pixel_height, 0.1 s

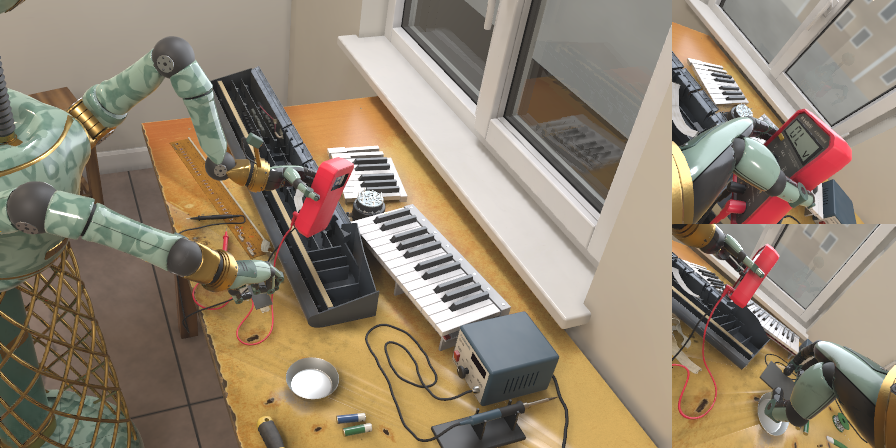R -62 893 913, 12 97 21, 92 -19 34, 12, tips 15 24 90, 14 58 92, 5 38 53. L 43 841 1151, 84 10 -53, -47 -33 -82, 76, tips 12 2 105, 17 -87 103, 3 -86 106. Camera 1068, 5 62 78, 100 -8 0

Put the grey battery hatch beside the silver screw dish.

R257311146494505506488t501506498i501494498m500500500 L329193216512488508485t501468500i500517503m501522499
